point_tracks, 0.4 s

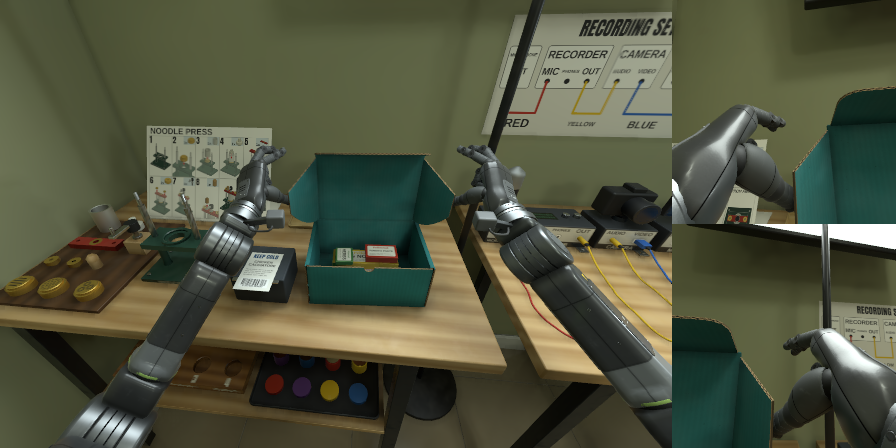R 250 -98 574, -40 -22 89, 35 -93 -8, 96, tips 15 -13 123, 23 106 124, 6 106 125, -10 40 66, -21 39 60. L -107 -102 593, 48 -20 86, 31 95 5, 96, tips 16 12 123, 24 -103 125, 6 -106 125, -10 -40 66, -22 -40 59. Base. Head 6 29. Camera 491, -1 -83 -56
0: (507.9, 181.5, 0.467)
1: (442.8, 202.3, 0.579)
2: (463.8, 150.2, 0.569)
3: (0.015, -0.013, 0.123)
4: (0.023, 0.106, 0.124)
5: (0.006, 0.106, 0.125)
6: (-0.010, 0.040, 0.066)
7: (-0.021, 0.039, 0.060)
10: (243.9, 180.0, 0.490)
11: (294.3, 201.6, 0.596)
12: (277.2, 150.7, 0.590)
13: (0.016, 0.012, 0.123)
14: (0.024, -0.103, 0.125)
15: (0.006, -0.106, 0.125)
16: (-0.010, -0.040, 0.066)
17: (-0.022, -0.040, 0.059)
base: (0.000, 0.000, 0.000)
head: (0.106, 0.509)

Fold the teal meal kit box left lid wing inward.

0: (504.9, 166.5, 0.490)
1: (439.2, 201.3, 0.576)
2: (448.4, 151.9, 0.597)
3: (0.017, -0.014, 0.123)
7: (-0.020, 0.039, 0.060)
10: (245.2, 165.8, 0.513)
11: (298.3, 200.6, 0.592)
12: (289.8, 152.5, 0.616)
13: (0.018, 0.012, 0.123)
14: (0.024, -0.106, 0.124)
16: (-0.010, -0.041, 0.067)
17: (-0.021, -0.040, 0.058)
head: (0.108, 0.510)
